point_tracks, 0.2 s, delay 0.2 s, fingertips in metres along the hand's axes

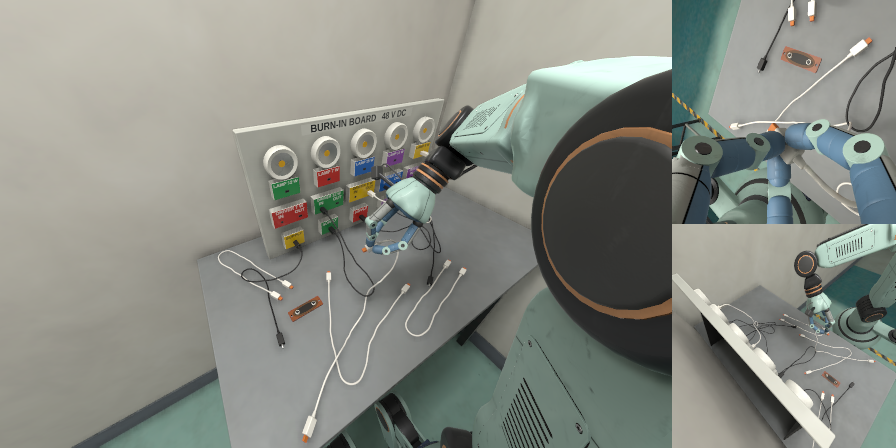R 77 40 464, -57 75 33, 73 29 62, 6, tips 0 -8 142, 12 3 144, -13 3 144. Base. Head -31 39. Camera 1344, 0 -78 -63
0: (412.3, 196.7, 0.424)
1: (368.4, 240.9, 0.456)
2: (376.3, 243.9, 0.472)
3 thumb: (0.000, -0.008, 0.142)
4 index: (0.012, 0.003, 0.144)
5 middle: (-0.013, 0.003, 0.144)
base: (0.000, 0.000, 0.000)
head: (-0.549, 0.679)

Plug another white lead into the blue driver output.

0: (433.7, 184.9, 0.468)
1: (391.6, 220.7, 0.529)
2: (397.9, 224.0, 0.536)
3 thumb: (0.000, -0.004, 0.139)
4 index: (-0.007, -0.001, 0.134)
5 middle: (0.006, -0.001, 0.133)
head: (-0.548, 0.680)
